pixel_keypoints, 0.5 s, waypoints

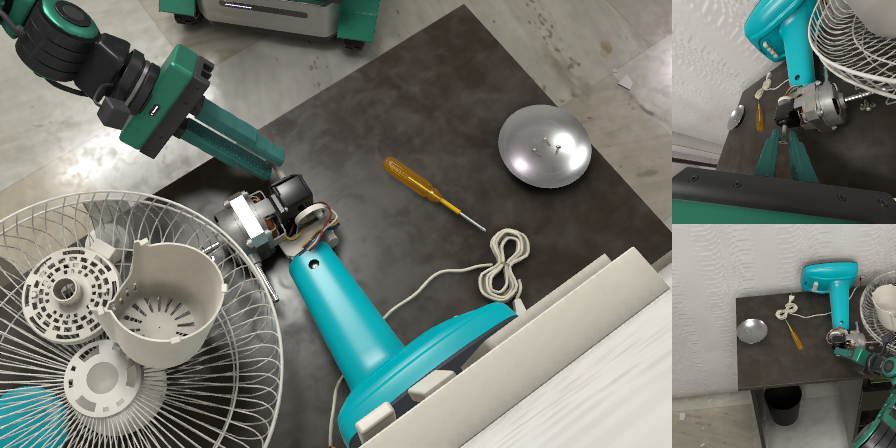R -84 -76 929, 79 45 41, -61 58 54, 18. Camera 901, 0 -35 -94

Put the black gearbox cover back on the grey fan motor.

R346330501435397506426412495
